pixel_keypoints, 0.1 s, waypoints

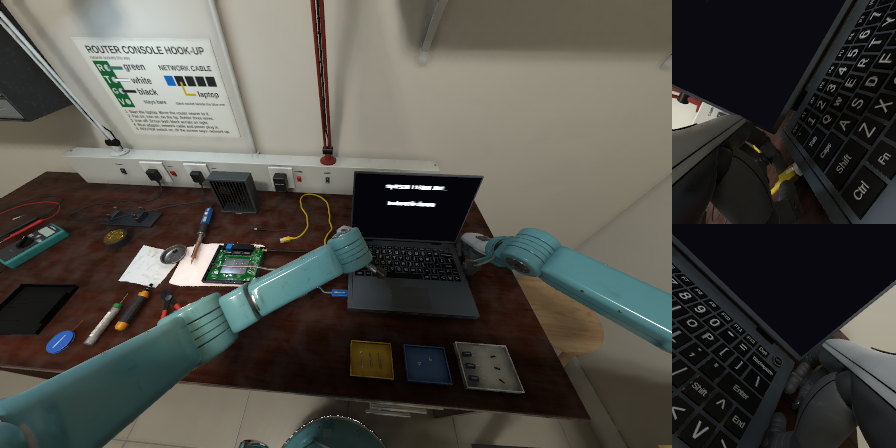R 347 108 624, 0 69 73, 7 -73 68, 10, tips 17 26 107, 17 68 108, 6 35 76. L 10 85 639, -25 57 78, -18 77 -62, 0, tips 17 -35 106, 19 -58 108, 5 -41 64. Base. Head 3 47. Camera 1279, 0 -69 -73

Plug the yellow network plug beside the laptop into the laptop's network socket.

R643514500624565496620548505t500501499i500500500m500500499 L515506502502545502503536502t503483490i502517489m500500500 B500500500 E499500
